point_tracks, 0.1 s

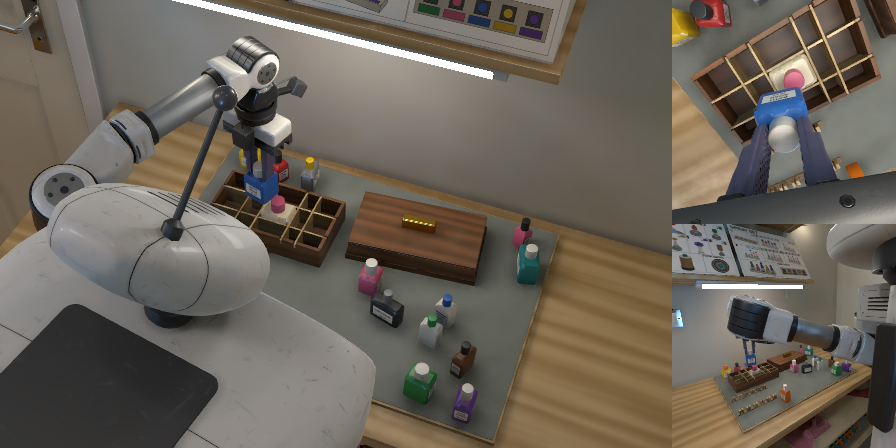R -129 -97 1595, -1 67 74, 79 46 -40, 24. Base. Camera 1303, 1 -66 -75
0: (255.3, 112.9, 1.506)
1: (249.3, 160.5, 1.604)
2: (269.1, 171.7, 1.586)
base: (0.000, 0.000, 0.000)

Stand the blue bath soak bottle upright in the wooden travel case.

0: (233.4, 102.2, 1.521)
1: (233.3, 153.3, 1.614)
2: (243.4, 157.2, 1.608)
